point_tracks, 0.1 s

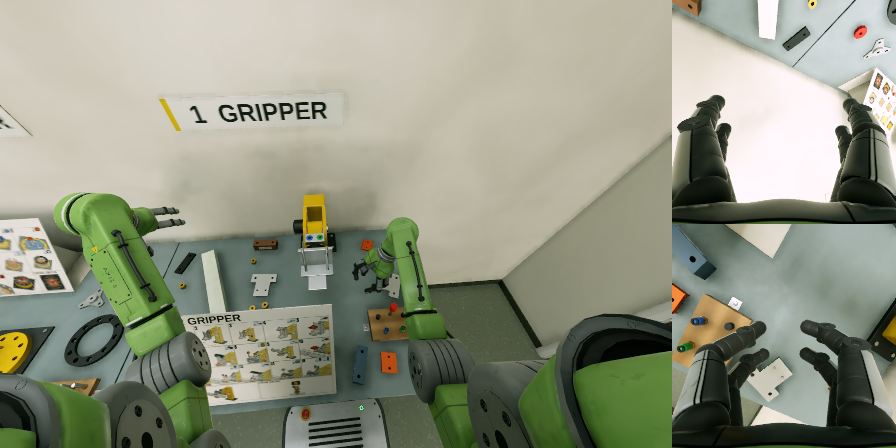R 101 194 768, -30 68 66, -60 -68 42, 37, tips 19 -27 146, 18 26 147, -18 27 147, -18 -27 147. L -524 12 637, -37 11 92, -81 44 -38, 126, tips 18 74 147, 18 -74 147, -18 -74 147, -18 74 147. Base. Camera 1587, 0 -66 -76
0: (380.2, 259.8, 0.688)
1: (370.4, 287.0, 0.756)
2: (359.3, 273.7, 0.780)
3: (0.019, -0.027, 0.146)
4: (0.018, 0.026, 0.147)
5: (-0.018, 0.027, 0.147)
6: (-0.018, -0.027, 0.147)
10: (129.1, 222.5, 0.527)
11: (118.3, 239.3, 0.609)
12: (177.0, 216.1, 0.665)
13: (0.018, 0.074, 0.147)
14: (0.018, -0.074, 0.147)
15: (-0.018, -0.074, 0.147)
16: (-0.018, 0.074, 0.147)
base: (0.000, 0.000, 0.000)

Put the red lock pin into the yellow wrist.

0: (382.4, 260.7, 0.662)
1: (377.1, 286.7, 0.737)
2: (364.3, 274.3, 0.760)
4: (0.018, 0.027, 0.146)
10: (129.1, 222.4, 0.527)
11: (118.4, 239.2, 0.610)
12: (176.9, 216.1, 0.665)
